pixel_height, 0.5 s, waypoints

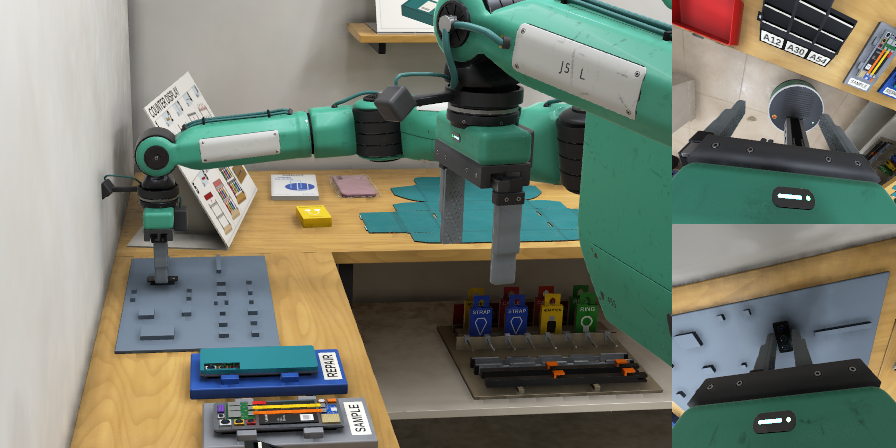R -284 624 1768, 0 100 1, -11 -1 99, 24. L 133 317 974, 0 100 0, -28 0 96, 110. Camera 649, 0 29 96, 100 -1 0

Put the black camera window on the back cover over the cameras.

R160263041500500500495 L475248333500500500500
